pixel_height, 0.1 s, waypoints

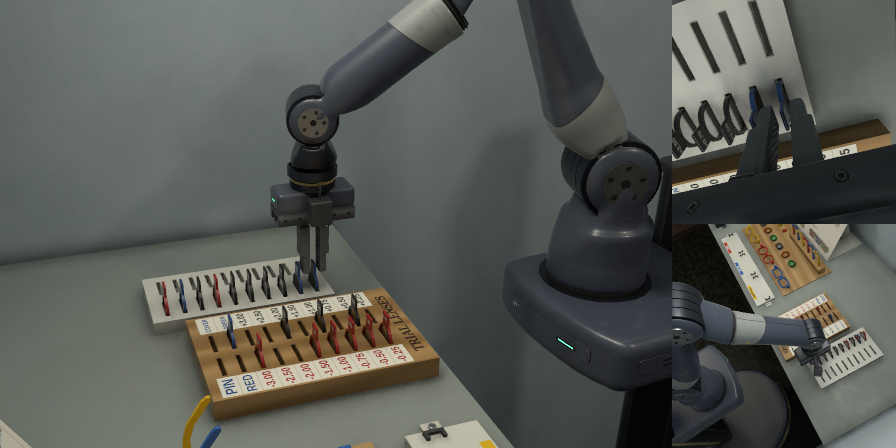R -32 552 1082, 0 100 0, 95 0 32, 13. Camera 609, 0 41 91, 100 0 0

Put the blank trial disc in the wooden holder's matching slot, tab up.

R312261057499500499487
